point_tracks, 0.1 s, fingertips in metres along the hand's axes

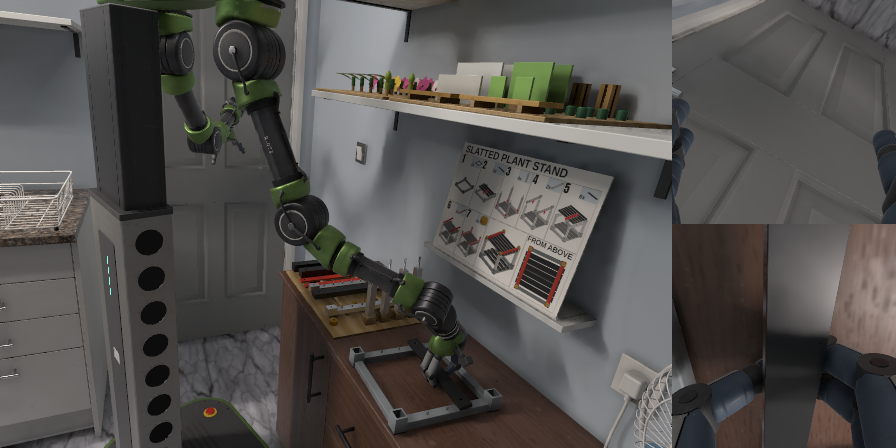R 246 379 1019, -12 94 33, -90 4 -43, 0, tips 0 -3 137, 12 5 139, -12 5 140. L -497 -315 1948, -6 68 73, -76 45 -47, 126, tips 0 75 145, 12 -74 147, -12 -74 147. Base. Camera 1471, 8 -94 -32
0: (447.4, 338.3, 0.980)
1: (440.5, 379.6, 1.024)
2: (433.9, 381.2, 1.015)
3 thumb: (0.000, -0.003, 0.137)
4 index: (0.012, 0.005, 0.139)
5 middle: (-0.012, 0.005, 0.140)
10: (223.6, 132.8, 1.860)
11: (212.9, 160.5, 1.913)
12: (240.8, 148.8, 1.982)
13 thumb: (0.000, 0.075, 0.145)
14 index: (0.012, -0.074, 0.147)
15 middle: (-0.012, -0.074, 0.147)
base: (0.000, 0.000, 0.000)

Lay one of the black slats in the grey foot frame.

0: (445.8, 340.1, 0.983)
1: (438.5, 380.9, 1.028)
2: (431.9, 382.6, 1.019)
3 thumb: (0.000, -0.007, 0.138)
4 index: (0.012, 0.011, 0.141)
5 middle: (-0.012, 0.011, 0.142)
10: (223.6, 132.8, 1.860)
11: (212.9, 160.5, 1.913)
12: (240.9, 148.8, 1.982)
